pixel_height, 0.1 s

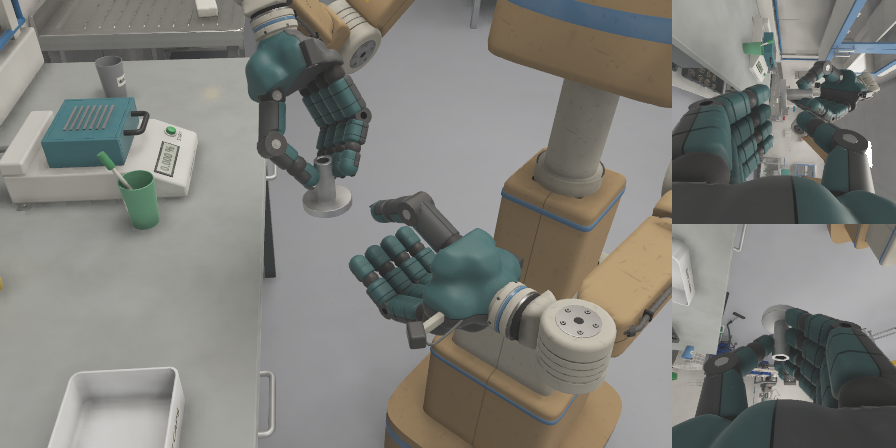R -17 473 719, 33 82 -46, 83 -2 56, 13, tips 0 -27 180, 43 12 183, 14 12 183, -14 12 184, -43 12 183. L 67 516 619, -65 8 75, -7 -100 4, 37, tips 0 33 180, 43 -30 184, 14 -30 184, -14 -30 184, -43 -30 184. Camera 783, 0 63 78, 100 0 0

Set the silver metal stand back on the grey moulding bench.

R313166301500508500487t500526490i500490495m500488495r500490495l500490495 L396240269500500500522t500514500i500487500m500487500r500487500l500487500
